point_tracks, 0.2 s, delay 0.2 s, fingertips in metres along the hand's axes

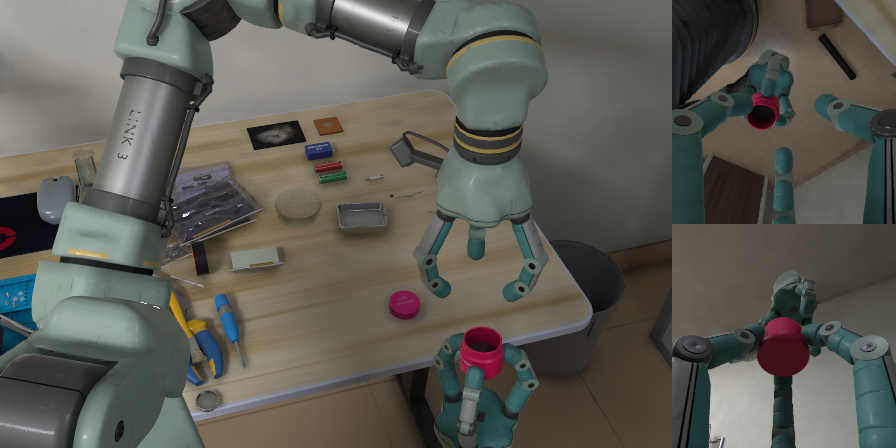R 151 140 839, -6 -80 -60, 37 -57 73, 36, tips 0 -26 146, 22 12 146, -23 12 146. L 142 50 817, 5 79 61, 12 -61 78, 61, tips 0 38 146, 33 -19 147, -33 -19 147. Camera 1661, 2 -72 -69
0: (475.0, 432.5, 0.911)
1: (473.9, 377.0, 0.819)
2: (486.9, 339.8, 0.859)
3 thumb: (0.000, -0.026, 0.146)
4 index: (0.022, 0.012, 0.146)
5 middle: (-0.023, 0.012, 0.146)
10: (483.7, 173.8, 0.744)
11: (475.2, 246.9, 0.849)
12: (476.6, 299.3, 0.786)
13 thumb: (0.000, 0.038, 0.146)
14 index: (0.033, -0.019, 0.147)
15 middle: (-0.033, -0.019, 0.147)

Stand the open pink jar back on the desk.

0: (475.3, 432.5, 0.911)
1: (476.1, 371.6, 0.824)
2: (485.5, 344.7, 0.854)
3 thumb: (0.000, -0.003, 0.136)
4 index: (0.004, -0.004, 0.136)
5 middle: (-0.002, -0.004, 0.134)
10: (492.2, 236.6, 0.741)
11: (484.0, 303.5, 0.845)
12: (485.3, 360.1, 0.781)
14 index: (0.034, -0.019, 0.146)
15 middle: (-0.033, -0.020, 0.147)
